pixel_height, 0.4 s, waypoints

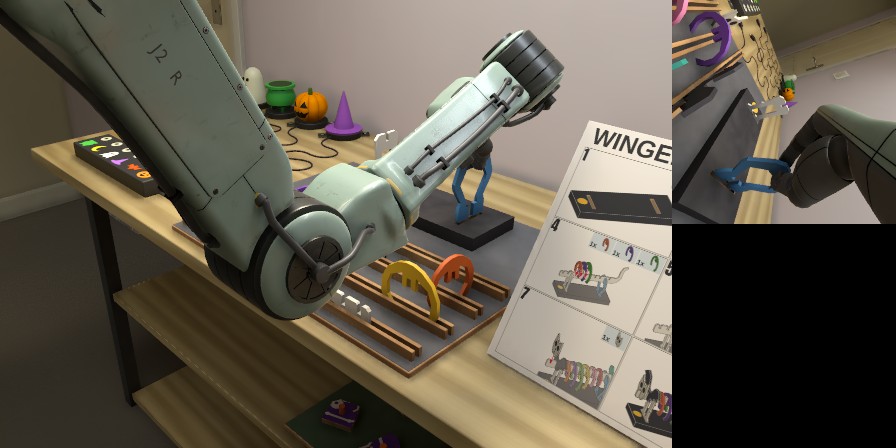R 197 332 889, 37 80 47, -58 -20 79, 0, tips 20 45 148, 23 63 150, 8 54 76, -14 52 67. Base. Camera 464, 0 44 90, 100 1 0

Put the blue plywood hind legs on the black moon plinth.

R471162121499500500501t506530486i505470484m500500500r500500500 B500500500
